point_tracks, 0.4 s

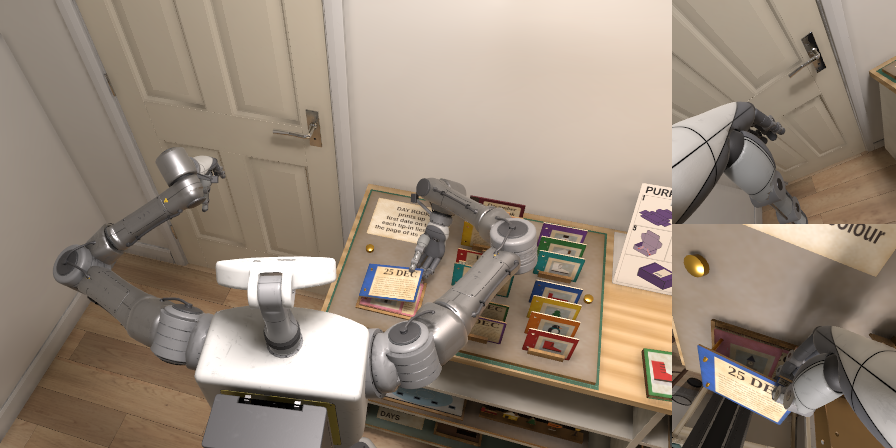R 215 128 1715, -54 74 -41, 24 60 76, 0, tips 17 42 133, 24 57 135, 6 56 135, -11 57 129. L -334 -91 1686, 6 63 78, -15 77 -61, 104, tips 9 10 133, 25 -112 135, 7 -113 135, -11 -113 131. Base. Camera 1523, -6 -63 -78
0: (432.9, 237.0, 1.764)
1: (411.9, 267.3, 1.707)
2: (413.0, 271.2, 1.722)
3: (0.017, 0.042, 0.133)
4: (0.024, 0.057, 0.135)
5: (0.006, 0.056, 0.135)
6: (-0.011, 0.057, 0.129)
10: (202.4, 158.3, 1.593)
11: (206.2, 206.7, 1.648)
12: (218.6, 173.0, 1.724)
13: (0.009, 0.010, 0.133)
14: (0.025, -0.112, 0.135)
15: (0.007, -0.113, 0.135)
16: (-0.011, -0.113, 0.131)
base: (0.000, 0.000, 0.000)

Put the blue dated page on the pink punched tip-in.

0: (431.5, 241.5, 1.782)
1: (410.8, 272.1, 1.727)
2: (412.2, 276.0, 1.742)
3: (0.021, 0.061, 0.126)
4: (0.023, 0.047, 0.131)
5: (0.006, 0.050, 0.132)
